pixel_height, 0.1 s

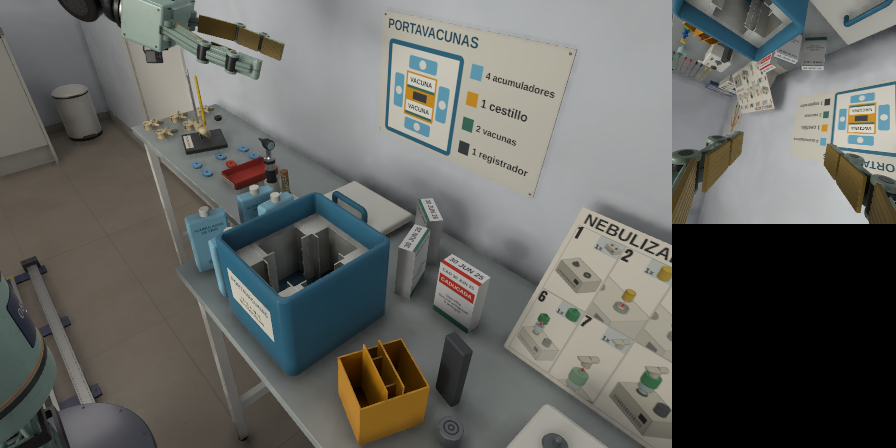R -137 232 828, 93 31 -20, 20 4 98, 119. Camera 712, -1 59 80, 100 2 0

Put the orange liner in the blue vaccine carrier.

R272080450502514510460
